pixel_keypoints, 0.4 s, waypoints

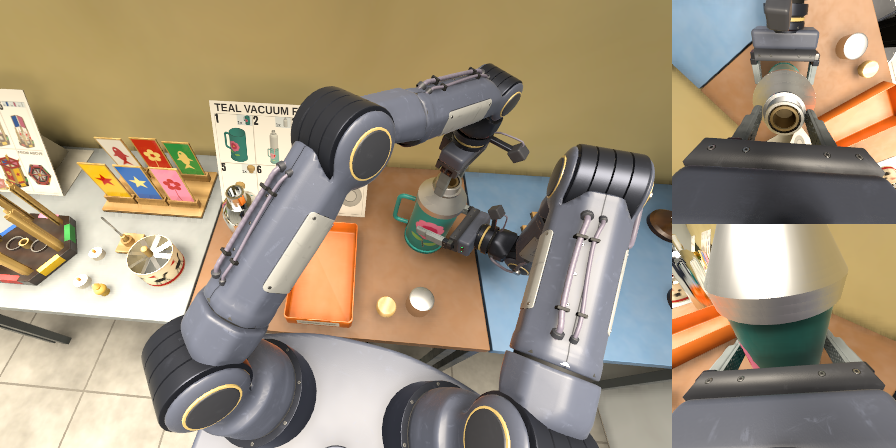R 249 -19 828, -73 -39 57, 66 -64 40, 103. L 249 -93 711, 0 53 85, -71 60 -38, 62. Base. Head 13 58. Camera 798, 0 -53 -85

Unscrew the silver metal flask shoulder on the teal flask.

R641516501584509503607467498 L631374500593431527631439474 B500500500 E499499
